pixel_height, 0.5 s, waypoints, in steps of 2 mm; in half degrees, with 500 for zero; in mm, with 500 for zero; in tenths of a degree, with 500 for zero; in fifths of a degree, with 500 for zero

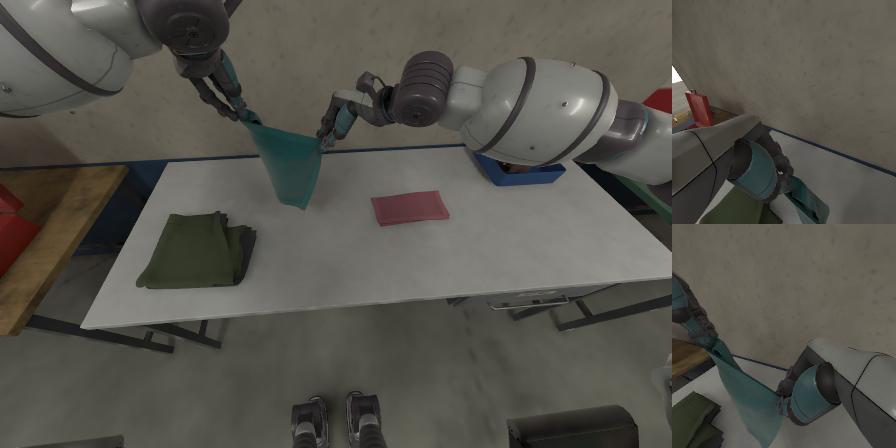R -31 330 484, -58 81 -6, -24 -11 96, 0, tips 20 47 154, 30 62 155, 9 61 154. L -213 244 479, 16 94 30, 83 3 -55, 0, tips 20 -45 154, 30 -63 155, 5 -58 153. Base. Head -6 54. Camera 1485, 0 81 58, 100 0 0

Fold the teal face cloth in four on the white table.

R327121600514498477500t506538482i498474487m498488493 L233120608495496503500t507459481i499527487m502508495 B500500500 E501500
